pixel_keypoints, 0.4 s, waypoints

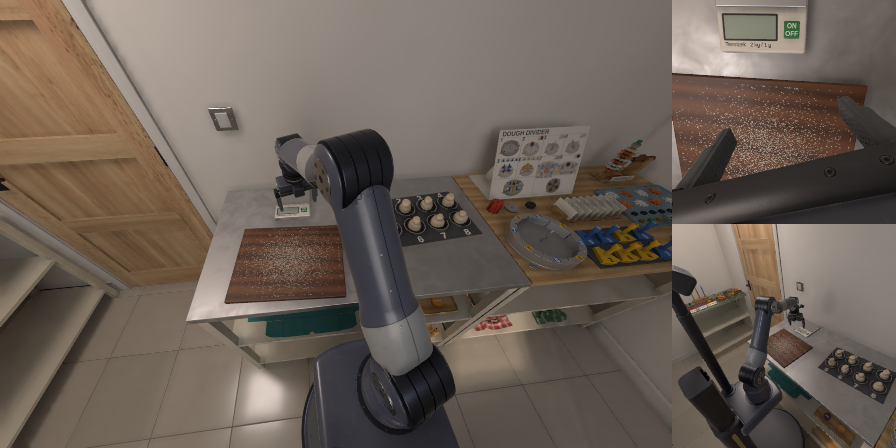R -133 -75 785, -5 56 82, 92 -30 26, 110. Base. Head -10 48. Camera 707, 0 -67 -74

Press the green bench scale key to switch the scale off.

done
